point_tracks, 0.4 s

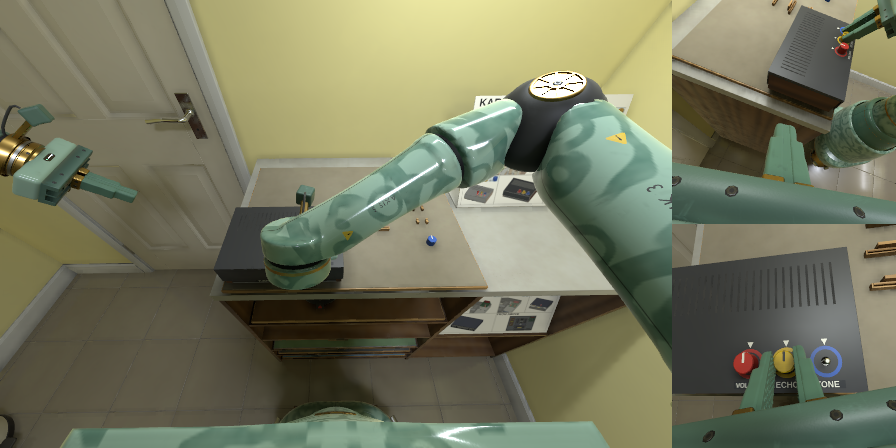R -67 52 477, -10 10 99, 98 -14 12, 21. L -408 -57 452, 70 35 63, 19 75 -64, 0. Base. Head -1 50. Camera 1359, 0 -64 -76
0: (299.9, 248.5, 0.358)
1: (292.7, 249.8, 0.475)
2: (312.3, 246.7, 0.479)
10: (34.3, 162.1, 0.377)
11: (124.8, 197.4, 0.446)
12: (128.7, 190.6, 0.458)
base: (0.000, 0.000, 0.000)
head: (-0.011, 0.869)

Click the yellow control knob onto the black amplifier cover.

0: (300.7, 251.2, 0.362)
1: (298.3, 250.9, 0.480)
2: (307.9, 249.4, 0.482)
10: (34.0, 161.9, 0.376)
11: (124.7, 197.3, 0.445)
12: (128.6, 190.4, 0.458)
head: (-0.013, 0.870)
